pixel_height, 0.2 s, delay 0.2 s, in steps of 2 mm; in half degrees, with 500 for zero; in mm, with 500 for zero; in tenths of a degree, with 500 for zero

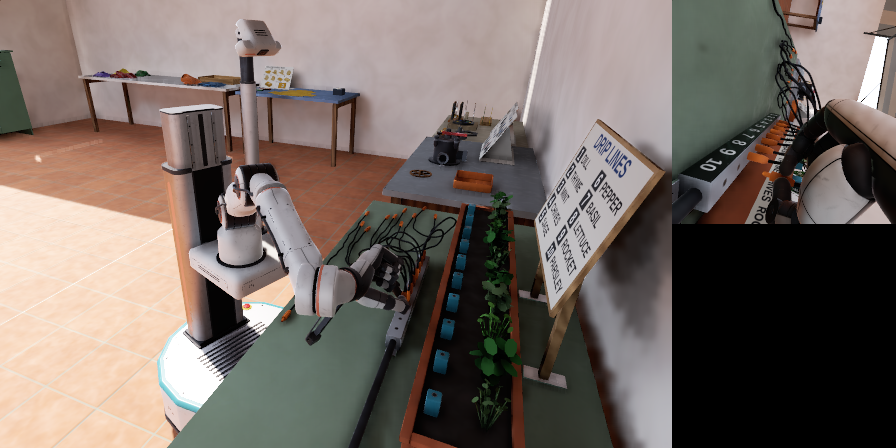R 174 523 737, 87 47 16, -15 -6 99, 0, tips 26 53 155, 27 79 157, 9 64 89, -14 61 79, -31 59 72. Base. Camera 1420, 1 43 90, 100 -3 0

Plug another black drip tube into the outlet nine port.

R404300443499499497500t501506497i501496498m500500500r500500499l501500501 B500500500
